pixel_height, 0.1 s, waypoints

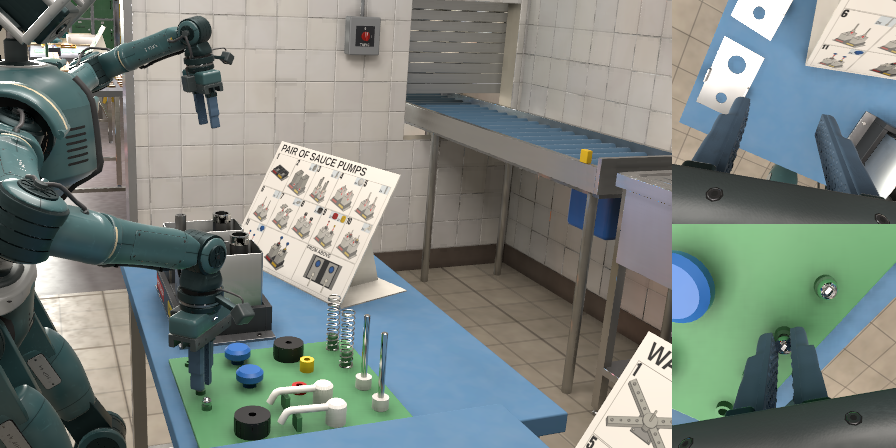R -185 590 1130, 0 100 -1, -35 0 -93, 12. L -286 306 1874, 14 99 8, 57 -1 -82, 53. Base. Camera 623, 1 28 96, 100 -4 0

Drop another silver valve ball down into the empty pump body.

R204332093501499500494 L208120317500500501500 B500500500
